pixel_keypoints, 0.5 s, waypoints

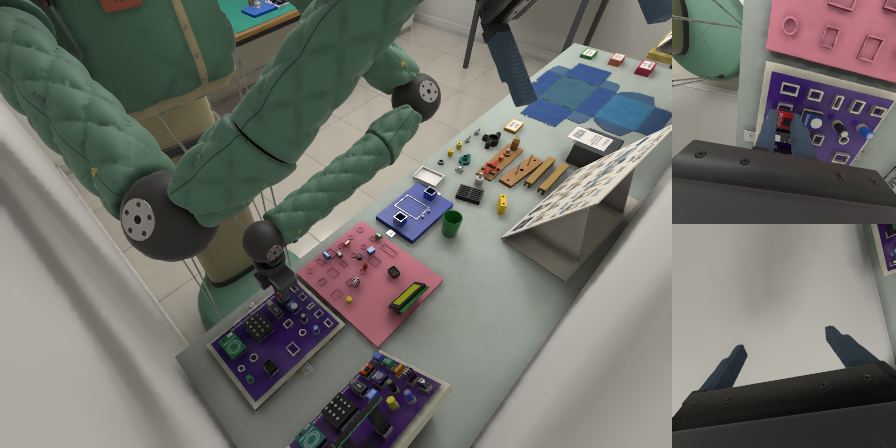R 200 -139 308, 31 95 -8, -28 17 94, 110. L -138 170 940, 6 64 76, 69 52 -50, 19. Camera 1649, -6 -65 -76

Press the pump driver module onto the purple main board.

R688101502 L437565521448608524444601514
